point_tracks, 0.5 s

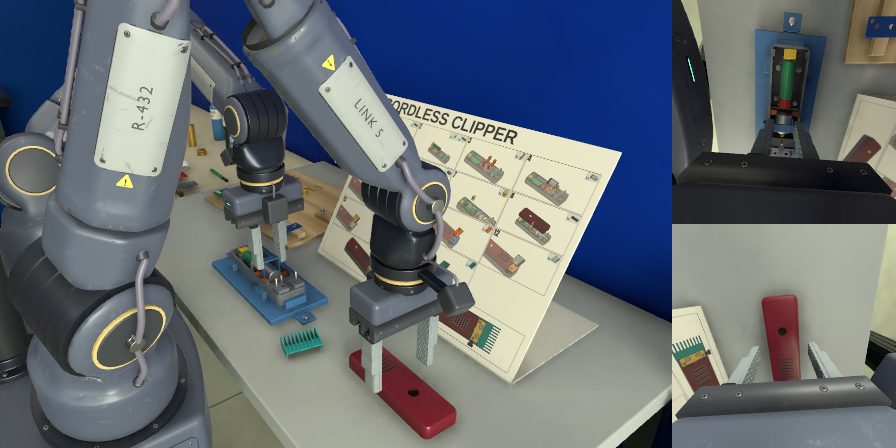R 75 167 628, 3 90 44, -83 27 -49, 68. L -105 51 834, 3 90 44, 82 -27 50, 29. Base. Camera 469, -3 -90 -44
0: (401.4, 278.2, 0.575)
1: (426.6, 350.7, 0.649)
2: (369.1, 380.1, 0.606)
10: (261.5, 184.6, 0.781)
11: (281.7, 251.0, 0.847)
12: (254.3, 260.4, 0.822)
base: (0.000, 0.000, 0.000)

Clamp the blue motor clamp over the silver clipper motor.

0: (401.5, 278.1, 0.575)
1: (426.7, 350.6, 0.649)
2: (369.1, 380.0, 0.606)
10: (262.2, 191.3, 0.785)
11: (280.2, 257.6, 0.848)
12: (257.4, 265.6, 0.828)
